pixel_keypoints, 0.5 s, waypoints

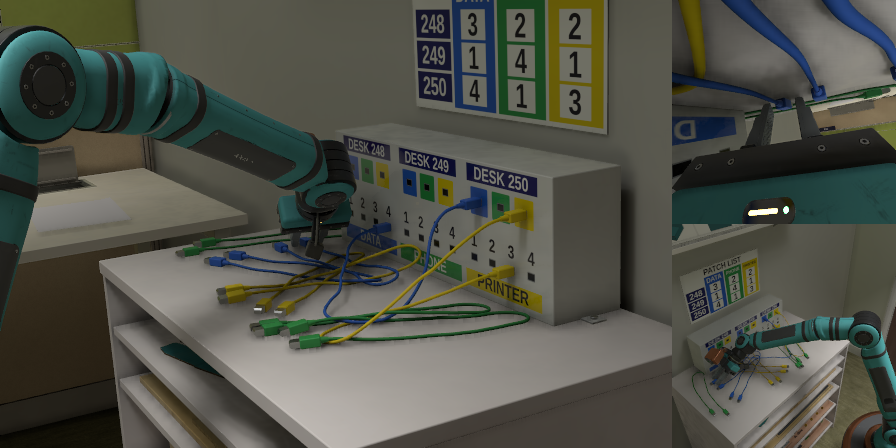R -49 23 1698, -14 44 89, -97 11 -21, 31. Camera 436, -6 -97 -24

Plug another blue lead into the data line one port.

R479460497476508495464510499
